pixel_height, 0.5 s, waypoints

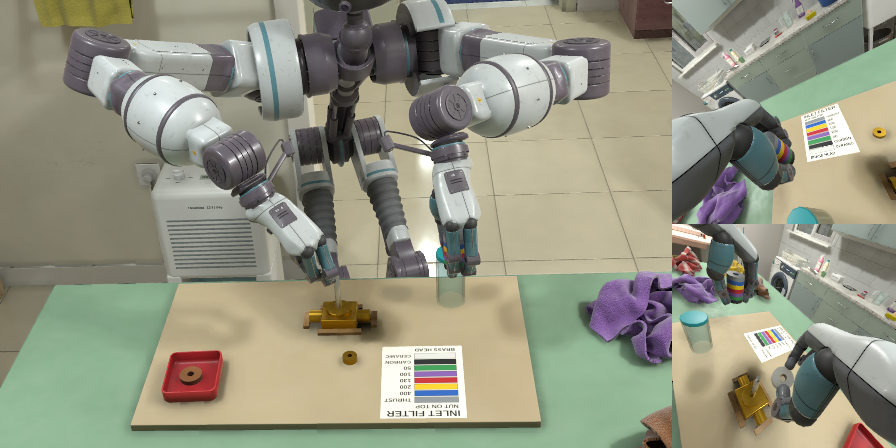R -107 957 1319, 19 98 11, 55 -1 -84, 17, tips 25 32 133, 26 83 135, 9 56 79. L 133 927 1304, 1 100 -1, -24 1 97, 29, tips 22 -34 153, 33 -82 154, 10 -84 154. Camera 1103, -4 54 84, 100 8 0

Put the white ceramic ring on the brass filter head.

R333266141501483500486t500508497i501493497m500500500 L453258177500500500486t500486496i499505499m500508497
